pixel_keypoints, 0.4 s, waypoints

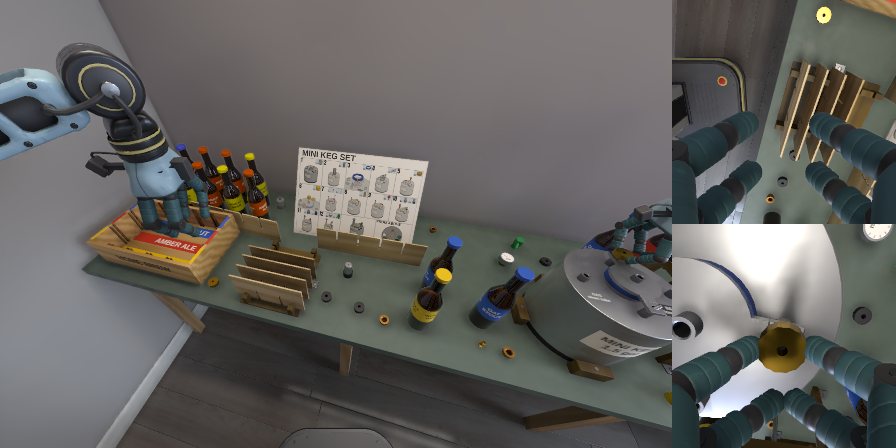R 654 62 523, 0 71 71, 5 -71 71, 23, tips 19 -20 131, 19 19 130, -19 7 127, -19 -7 126. L -263 -5 425, 0 70 71, 0 -71 70, 30, tips 18 23 131, 19 -23 131, -19 -23 131, -19 23 131. Base. Head 0 45. Camera 1370, 0 -71 -71

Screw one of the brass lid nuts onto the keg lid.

R850480499805555492786527506t500495500i500507500m500505500r500495500 L316405501360478505347510496t500500500i500500500m500500500r500501500 B500500500
